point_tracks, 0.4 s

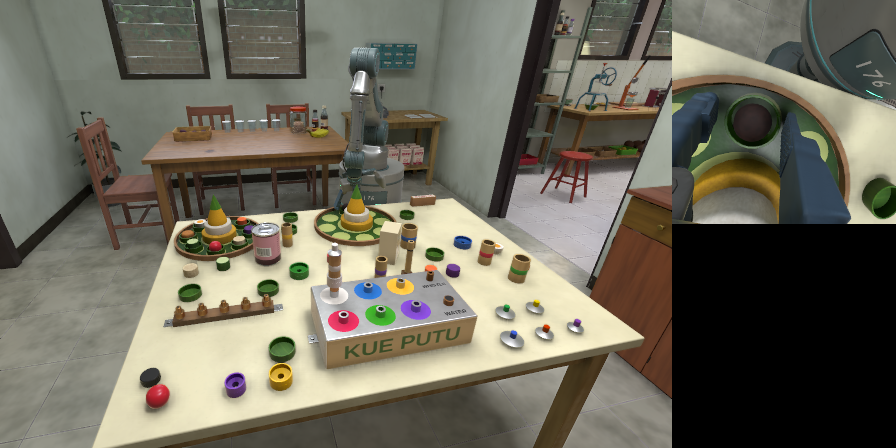R 83 -86 1631, 2 73 68, 97 -18 17, 75. Base. Camera 694, 1 -89 -45
0: (353.2, 183.5, 1.549)
1: (343.0, 206.2, 1.623)
2: (362.6, 202.6, 1.639)
base: (0.000, 0.000, 0.000)

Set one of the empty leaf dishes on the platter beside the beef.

0: (346.1, 172.8, 1.526)
1: (336.3, 197.5, 1.592)
2: (355.4, 192.5, 1.618)
